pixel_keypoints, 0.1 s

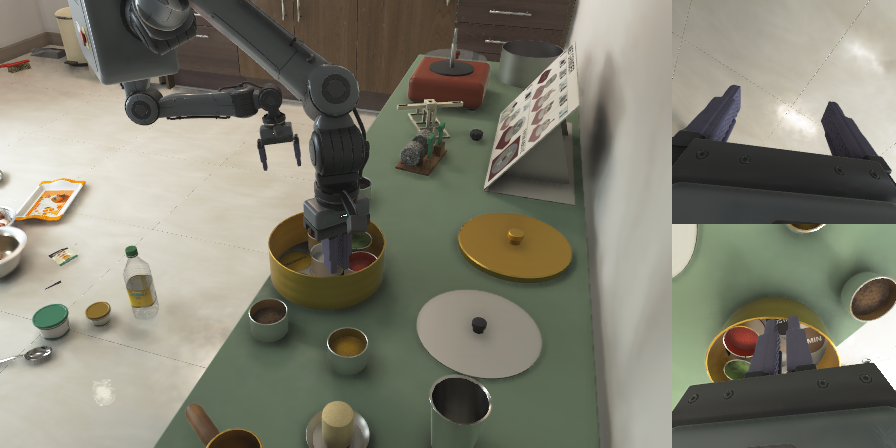R 1 63 929, 0 82 57, -87 28 -41, 12. L -167 -187 1727, 12 88 46, -99 13 2, 94. Base. Camera 1352, 0 -83 -56

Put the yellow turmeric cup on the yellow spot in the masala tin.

R505491450514580452495589453 L439353500
